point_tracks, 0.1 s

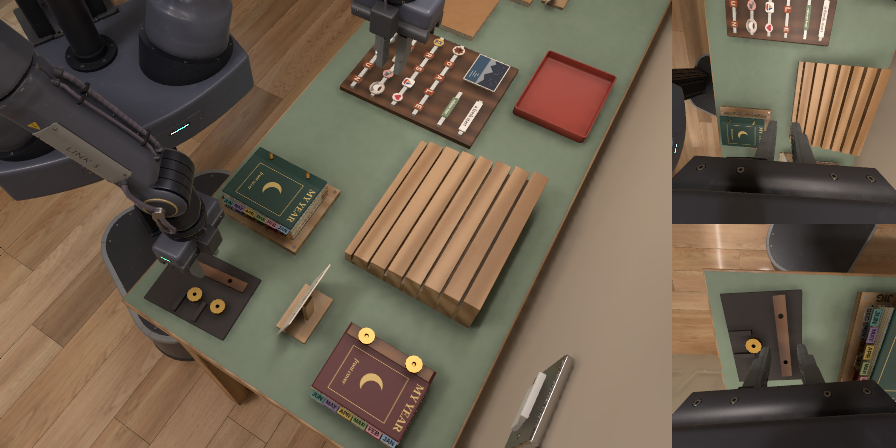R -215 58 880, 1 49 87, 43 -79 44, 34. L 80 -235 777, 1 49 87, 85 46 -27, 18. Base. Camera 1654, -1 -49 -87
0: (184.5, 222.2, 0.776)
1: (194.1, 272.3, 0.868)
2: (211.9, 245.2, 0.892)
10: (398.2, -12.8, 0.673)
11: (402.0, 64.7, 0.772)
12: (379.0, 54.7, 0.782)
base: (0.000, 0.000, 0.000)

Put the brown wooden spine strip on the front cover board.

0: (185.4, 223.8, 0.781)
1: (194.9, 273.4, 0.874)
2: (212.5, 246.4, 0.897)
10: (398.1, -13.0, 0.673)
11: (402.0, 64.6, 0.773)
12: (379.0, 54.6, 0.783)
